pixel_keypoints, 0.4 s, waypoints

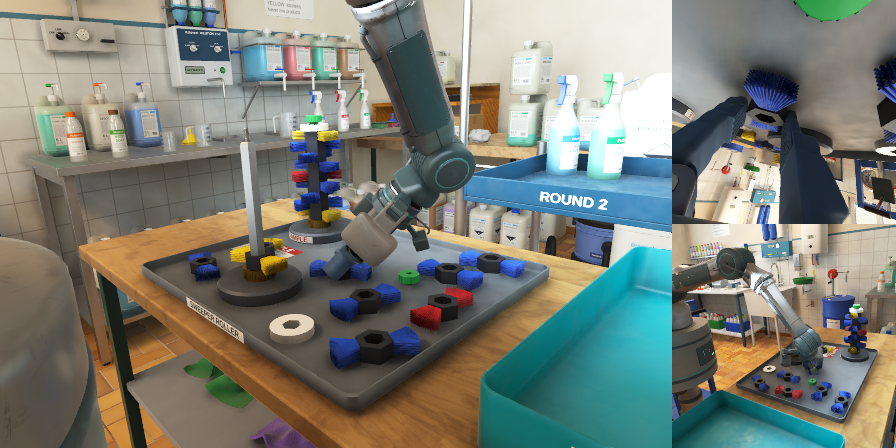R -2 74 745, -62 68 40, -29 28 -92, 45. Camera 303, -4 -96 -28

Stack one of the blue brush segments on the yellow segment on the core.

R545472493502539487493557499
